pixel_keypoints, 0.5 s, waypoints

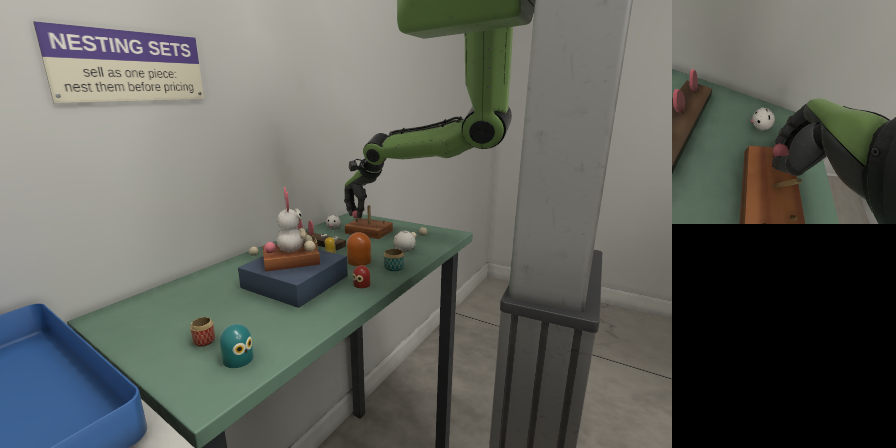R 61 -37 1186, 5 95 29, -47 -24 85, 18, tips 15 28 124, 24 61 126, 6 61 125, -11 43 56. Base. Camera 376, -5 -95 -29

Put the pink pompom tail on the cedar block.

R518426503521485509517482498t502514497i499491498m500494498r500500500 B500500500
